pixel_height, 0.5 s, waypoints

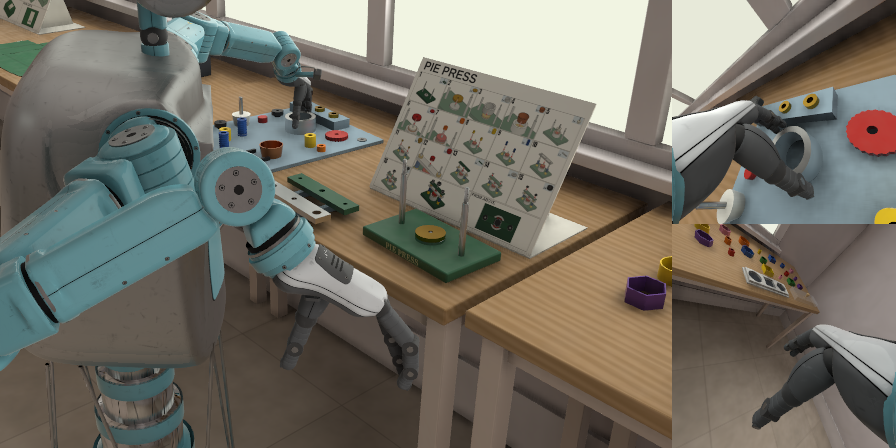R 16 488 669, 0 100 0, 99 0 -15, 96, tips 15 -12 123, 21 106 124, 4 106 125. L -81 665 1959, 1 100 1, -20 1 -98, 93, tips 15 7 124, 24 -101 126, 6 -101 125. Base. Camera 710, 1 44 90, 100 -1 0

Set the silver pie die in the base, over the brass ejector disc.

R345364222 L300117042500501500496t500496500i500503500m500504500 B500500500
